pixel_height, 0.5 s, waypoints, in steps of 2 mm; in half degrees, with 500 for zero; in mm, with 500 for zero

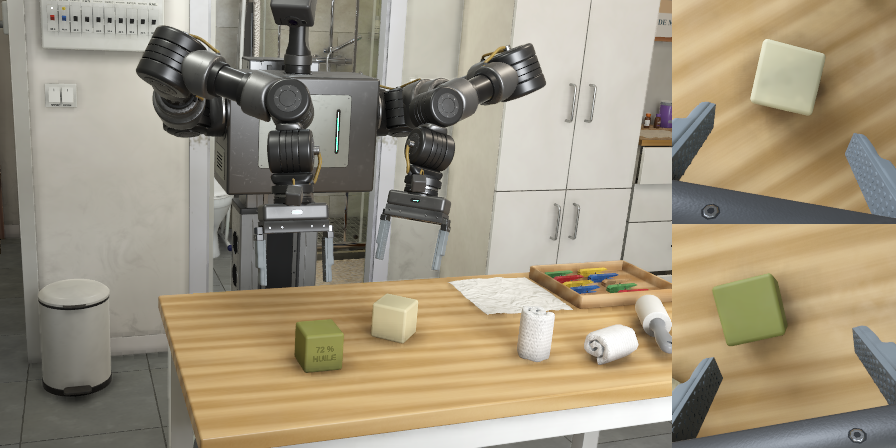R -46 430 1227, 8 96 -26, -95 0 -31, 100. L 156 438 1379, -15 94 -31, -90 0 43, 100. Camera 1403, 1 26 96, 100 -5 0

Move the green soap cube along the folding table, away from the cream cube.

R317305464493500497500 L407258483
